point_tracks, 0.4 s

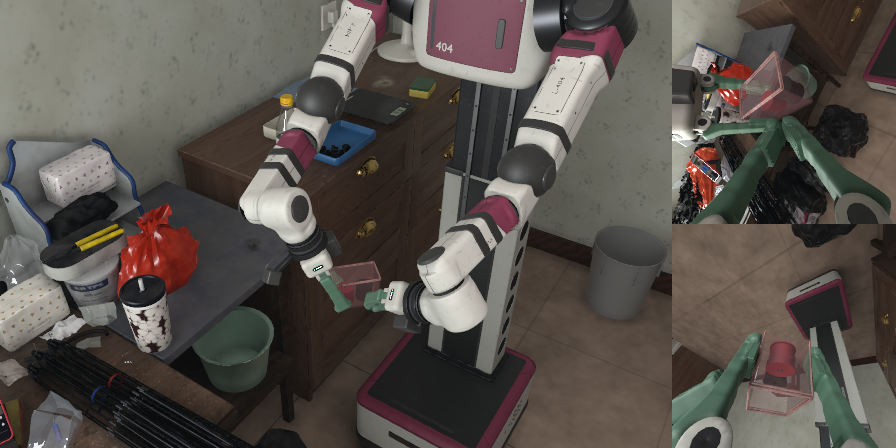R 2 121 1155, 40 70 60, -22 -56 80, 49. L 67 133 1100, -52 9 85, 82 34 47, 0. Camera 944, -1 -81 -58
0: (308.2, 245.0, 1.084)
1: (340.5, 302.8, 1.128)
2: (332.2, 278.2, 1.183)
10: (418.6, 301.9, 0.998)
11: (378.9, 302.4, 1.104)
12: (369.7, 299.0, 1.095)

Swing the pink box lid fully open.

0: (308.1, 244.7, 1.084)
1: (339.5, 300.0, 1.134)
2: (332.9, 280.2, 1.178)
10: (413.1, 293.1, 1.013)
11: (374.8, 294.2, 1.120)
12: (365.7, 290.8, 1.111)
